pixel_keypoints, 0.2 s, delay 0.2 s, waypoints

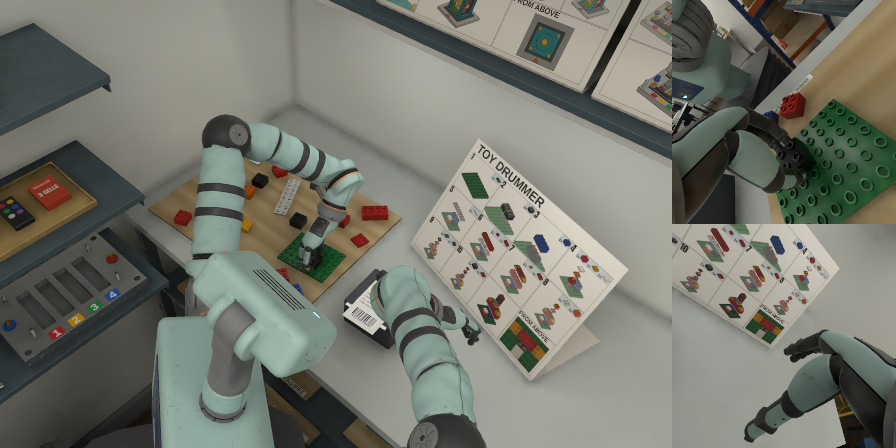R 186 205 1122, -1 69 73, 98 -15 16, 81, tips 13 -10 103, 18 89 104, 3 90 105. L -51 79 1448, -1 69 73, 57 -59 57, 27, tips 13 -19 104, 18 -58 105, 3 -58 105. Base. Camera 1140, 1 -69 -73

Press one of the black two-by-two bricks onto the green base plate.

R613612500576681500631664500 L476495500483538501469560499t500504500i501497500m500498500 B500500500
